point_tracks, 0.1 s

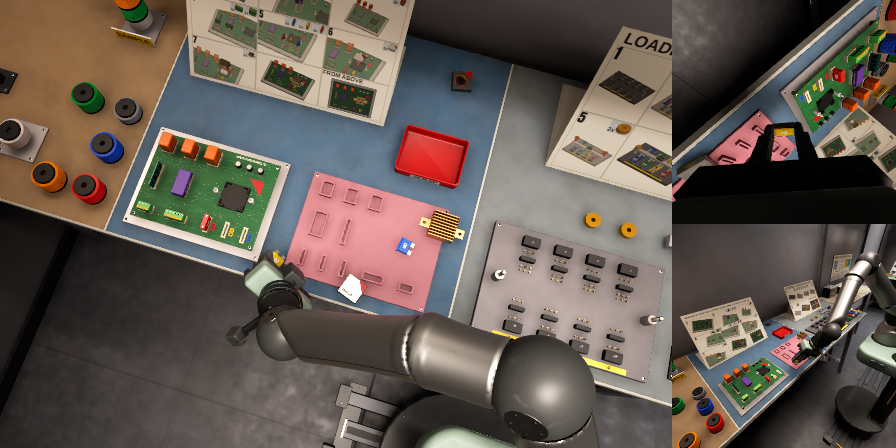R -109 72 987, -16 -37 92, -65 -66 -38, 28. Base. Camera 1048, 0 -25 -97
0: (278.2, 296.1, 0.877)
1: (283.2, 271.5, 0.996)
2: (264.5, 254.5, 0.978)
base: (0.000, 0.000, 0.000)

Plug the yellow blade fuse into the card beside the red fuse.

0: (275.7, 279.5, 0.877)
1: (267.5, 259.5, 0.992)
2: (261.9, 250.7, 0.985)
